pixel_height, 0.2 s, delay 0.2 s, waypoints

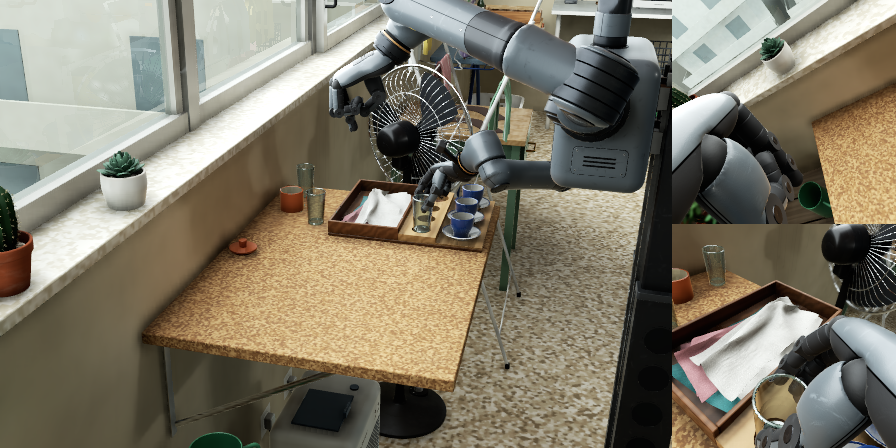R 208 698 1795, -49 87 -5, -8 1 100, 41, tips 17 16 123, 26 74 125, 6 74 124, -14 43 56. L 31 384 1354, 0 100 1, 100 1 -2, 0, tips 23 -44 81, 23 -47 124, 6 -44 75, -13 -40 67. Base. Camera 794, 0 39 92, 100 0 0

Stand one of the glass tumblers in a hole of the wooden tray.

R422202092500500500486t501513498i499493499m500493498r500499500 L353123410500500500500t500500500i500500500m500500501r500501501 B500500500
